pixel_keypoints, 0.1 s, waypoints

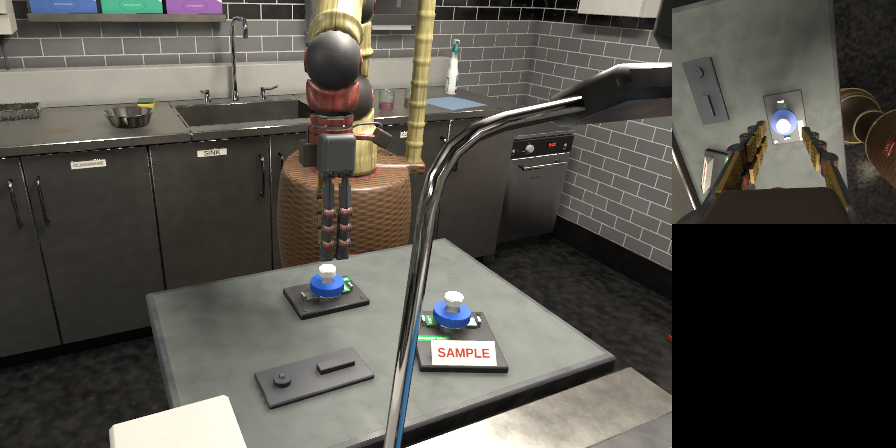R -12 25 853, -3 93 37, -29 -36 89, 56. Base. Camera 486, 3 -91 -41

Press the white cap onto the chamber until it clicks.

R495392513499513501486492503 B501500500
